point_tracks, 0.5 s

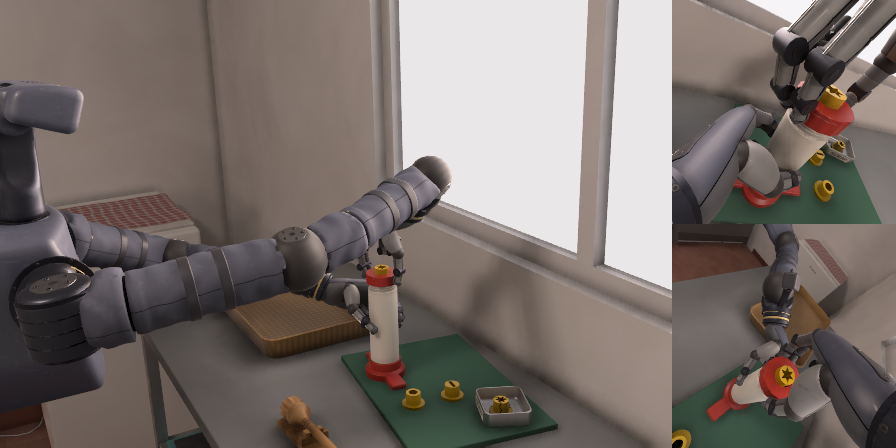R 85 92 1425, 5 95 29, -70 -18 69, 57, tips 15 10 124, 24 82 125, 6 82 125, -10 40 66, -22 39 60. L 94 186 1453, 52 66 -54, -82 21 -54, 44, tips 15 -15 124, 24 -72 125, 6 -75 125, -10 -43 56, -22 -42 51. Base. Camera 725, -5 -95 -29
0: (378.8, 210.4, 1.390)
1: (396.5, 277.6, 1.399)
2: (365.7, 268.3, 1.452)
3: (0.015, 0.010, 0.124)
4: (0.024, 0.082, 0.125)
5: (0.006, 0.082, 0.125)
6: (-0.010, 0.040, 0.066)
7: (-0.022, 0.039, 0.060)
10: (351.0, 277.4, 1.518)
11: (371.8, 326.7, 1.436)
12: (398.2, 317.3, 1.470)
13: (0.015, -0.015, 0.124)
14: (0.024, -0.072, 0.125)
15: (0.006, -0.075, 0.125)
16: (-0.010, -0.043, 0.056)
17: (-0.022, -0.042, 0.051)
base: (0.000, 0.000, 0.000)

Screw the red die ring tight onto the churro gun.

0: (379.4, 210.7, 1.391)
1: (391.3, 277.4, 1.403)
2: (371.9, 268.9, 1.449)
3: (0.016, 0.030, 0.122)
4: (0.023, 0.071, 0.124)
5: (0.006, 0.072, 0.123)
6: (-0.010, 0.040, 0.063)
7: (-0.021, 0.039, 0.058)
10: (351.5, 279.0, 1.520)
11: (375.4, 327.2, 1.442)
12: (395.5, 320.2, 1.469)
13: (0.018, -0.061, 0.107)
14: (0.021, -0.050, 0.118)
15: (0.005, -0.053, 0.118)
16: (-0.010, -0.043, 0.055)
